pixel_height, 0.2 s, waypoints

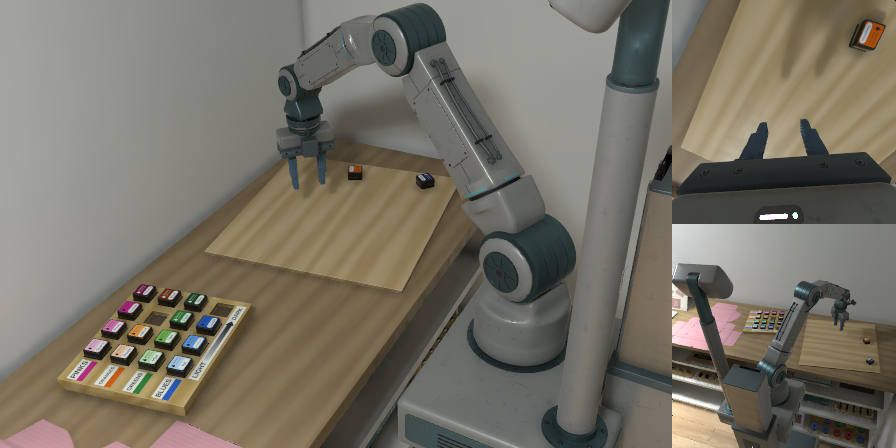R -98 790 1412, 0 100 0, 96 0 29, 46. Base. Camera 877, -3 54 84, 100 5 0

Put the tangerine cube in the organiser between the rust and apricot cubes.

R325168084500514500500 B500500500
